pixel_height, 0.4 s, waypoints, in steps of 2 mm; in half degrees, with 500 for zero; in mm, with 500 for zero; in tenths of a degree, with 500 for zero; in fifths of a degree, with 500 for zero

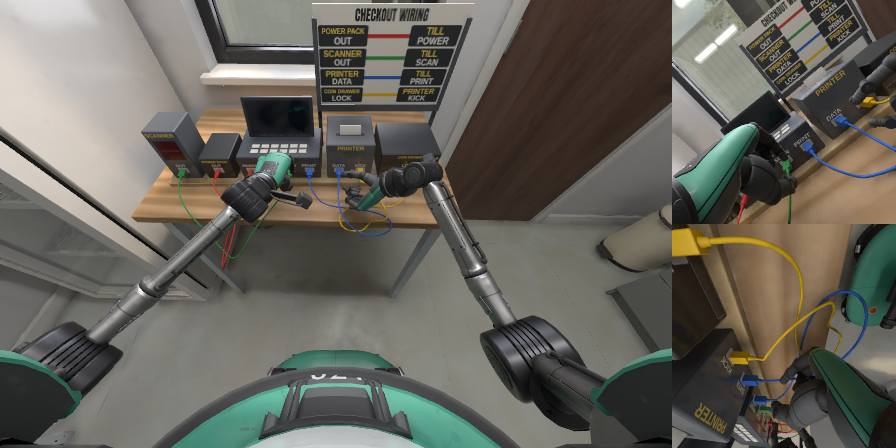R 29 426 441, -76 13 64, 0 98 -20, 15, tips 15 26 124, 15 68 125, 6 44 74, -10 40 66, -22 39 60. L -121 422 449, 8 86 50, -12 50 -86, 13, tips 15 -27 124, 15 -67 125, 6 -43 74, -10 -41 66, -21 -39 59. Base. Head 0 49. Camera 1305, 0 82 58, 100 0 0

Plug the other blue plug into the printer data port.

R352168476500500501499t500500500i499500501m500499500r500500500l500500499 L290177442t500500500i499501500m500499500r500500500l500500499 E499500
